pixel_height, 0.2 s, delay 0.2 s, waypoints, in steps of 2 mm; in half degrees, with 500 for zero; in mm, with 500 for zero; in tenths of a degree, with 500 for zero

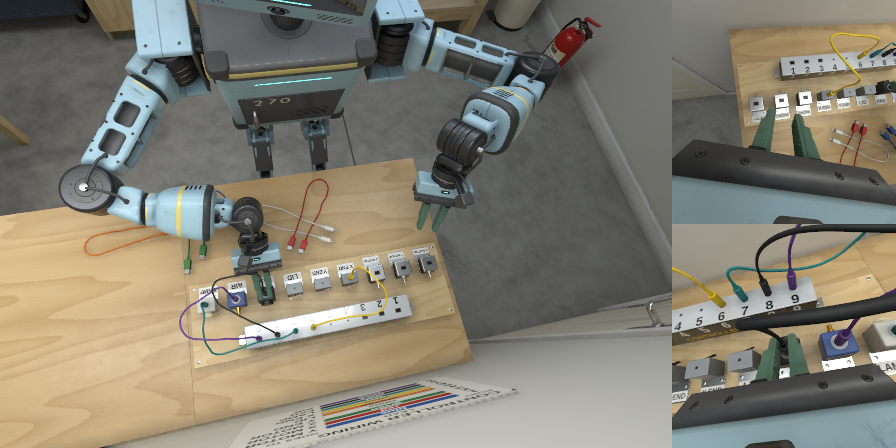R -99 914 138, 16 66 -74, -98 0 -21, 13. L 274 751 271, -7 86 -50, -99 0 14, 24. Base. Camera 1847, 8 94 33, 100 -9 0

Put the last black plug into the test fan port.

R264292465502500500487 L427224548 B500500500
